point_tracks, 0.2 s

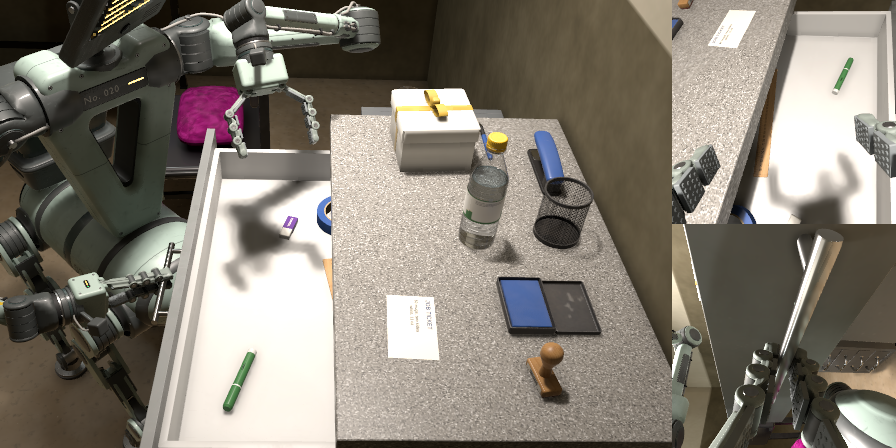R -321 103 1319, 82 -22 53, -22 74 64, 11. L -97 -127 1238, 25 97 -5, -92 23 -31, 116. Camera 1704, 4 -75 -66
0: (95.1, 297.1, 1.255)
1: (160.6, 273.2, 1.309)
2: (159.5, 285.0, 1.329)
10: (261.6, 82.6, 1.245)
11: (241.0, 156.9, 1.217)
12: (315.7, 141.5, 1.260)

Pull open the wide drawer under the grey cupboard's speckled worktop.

0: (94.6, 297.3, 1.255)
1: (160.7, 267.3, 1.300)
2: (158.1, 291.2, 1.340)
10: (261.4, 82.7, 1.245)
11: (241.0, 157.1, 1.217)
12: (315.6, 141.5, 1.259)
